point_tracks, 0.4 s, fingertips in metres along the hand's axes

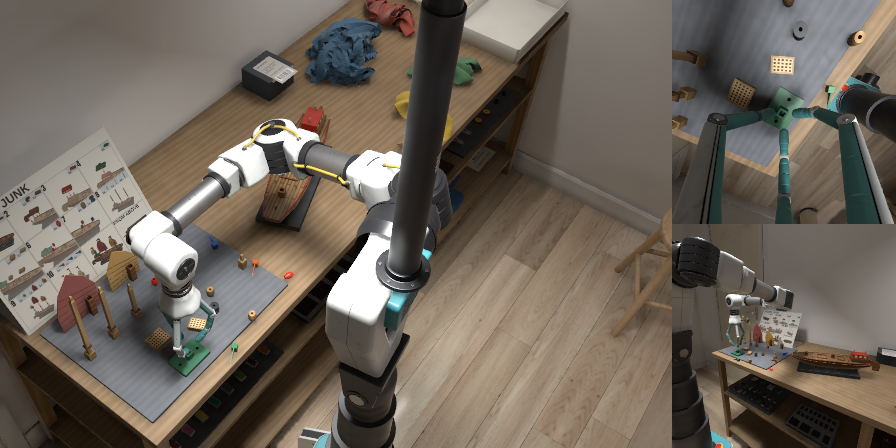R -323 256 1670, -4 65 76, 81 47 -36, 30, tips 0 -22 200, 18 10 199, -19 11 199. Base. Camera 1524, 5 -65 -76
0: (181.1, 309.4, 1.578)
1: (178.7, 334.4, 1.678)
2: (195.6, 346.4, 1.661)
3 thumb: (0.000, -0.022, 0.200)
4 index: (0.018, 0.010, 0.199)
5 middle: (-0.019, 0.011, 0.199)
base: (0.000, 0.000, 0.000)

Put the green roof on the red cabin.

0: (181.3, 313.1, 1.583)
1: (178.5, 338.0, 1.682)
2: (195.4, 350.1, 1.665)
3 thumb: (0.000, -0.021, 0.200)
4 index: (0.019, 0.011, 0.199)
